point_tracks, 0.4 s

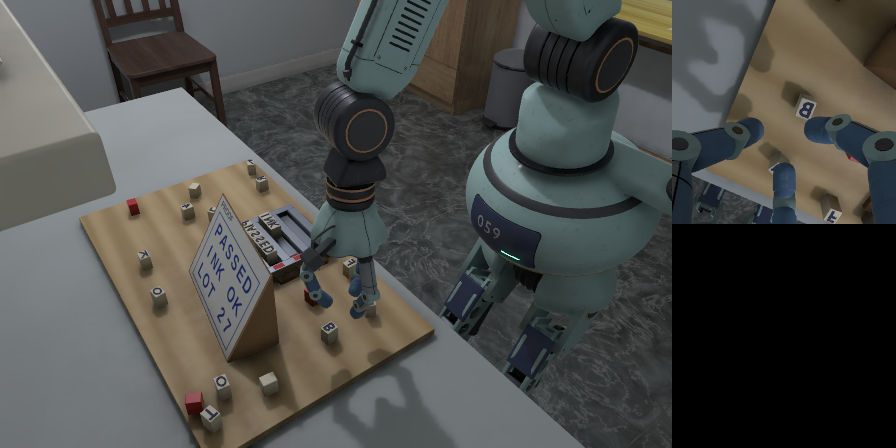R 14 100 731, -2 86 51, -51 -44 74, 35, tips 0 -26 146, 22 13 147, -22 13 146. Base. Camera 1429, 0 -78 -62
0: (348.3, 220.3, 0.671)
1: (356.3, 308.2, 0.711)
2: (334.8, 286.1, 0.752)
3: (0.000, -0.026, 0.146)
4: (0.022, 0.013, 0.147)
5: (-0.022, 0.013, 0.146)
base: (0.000, 0.000, 0.000)

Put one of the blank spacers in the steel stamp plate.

0: (298.0, 272.5, 0.628)
1: (309.1, 363.6, 0.667)
2: (289.6, 336.8, 0.708)
3: (0.000, -0.025, 0.146)
4: (0.023, 0.012, 0.147)
5: (-0.022, 0.012, 0.147)
